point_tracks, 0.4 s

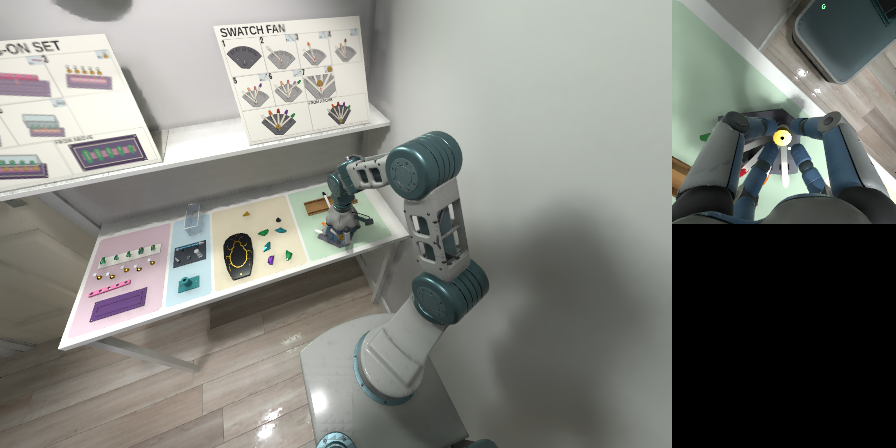R 21 46 851, 0 64 77, -95 23 -19, 32, tips 0 -25 157, 25 0 158, 0 26 158, -25 0 157. Base. Camera 727, 0 -63 -77
0: (341.2, 213.7, 0.759)
1: (347.2, 233.6, 0.856)
2: (333.9, 236.9, 0.846)
3: (0.000, -0.025, 0.157)
4: (0.025, 0.000, 0.158)
5: (0.000, 0.026, 0.158)
6: (-0.025, 0.000, 0.157)
base: (0.000, 0.000, 0.000)

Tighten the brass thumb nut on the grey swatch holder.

0: (342.2, 213.6, 0.759)
1: (343.4, 230.0, 0.867)
2: (339.4, 240.4, 0.836)
5: (0.000, 0.024, 0.157)
base: (0.000, 0.000, -0.001)
